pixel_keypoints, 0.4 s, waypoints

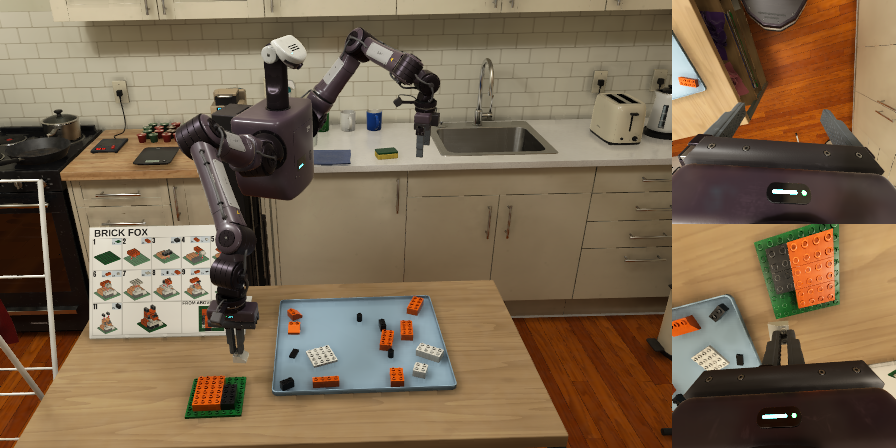R -238 297 1437, 1 90 44, -99 -3 10, 8. L 280 -246 1924, 2 89 45, 31 -43 85, 110. Base. Camera 993, -2 -90 -44

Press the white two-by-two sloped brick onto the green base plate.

R388647491397709492389709489 L587330500589375500582394500 B500500501
